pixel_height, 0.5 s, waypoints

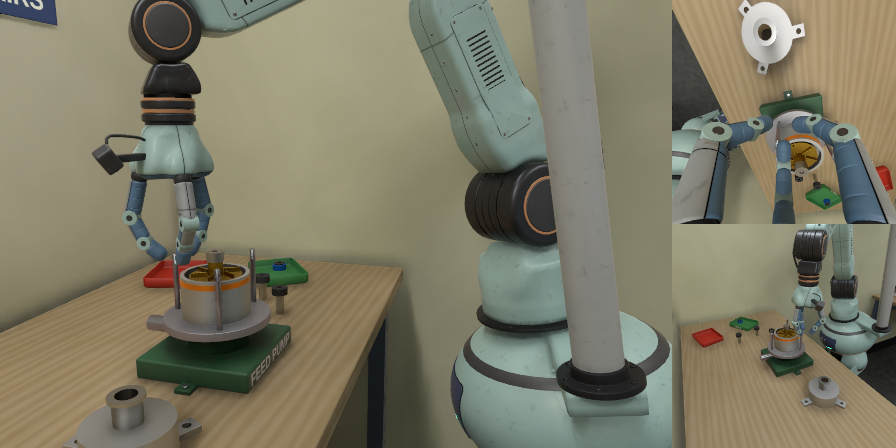R -192 159 610, 0 100 0, -54 0 84, 26, tips 0 -23 145, 17 10 145, -18 10 145. Base. Camera 356, 0 20 98, 100 0 0

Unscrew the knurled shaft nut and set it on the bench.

R196239197501615500508t500498502i505503502m496502502 B500500500
